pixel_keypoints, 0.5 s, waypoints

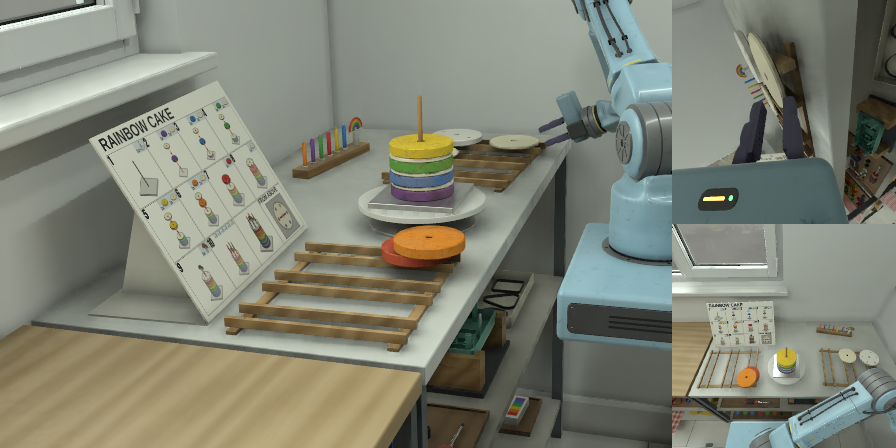R 458 -181 2167, -77 31 56, 42 91 6, 20. Base. Camera 570, -5 -95 -31

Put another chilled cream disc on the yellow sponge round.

R741347512687364512695389512
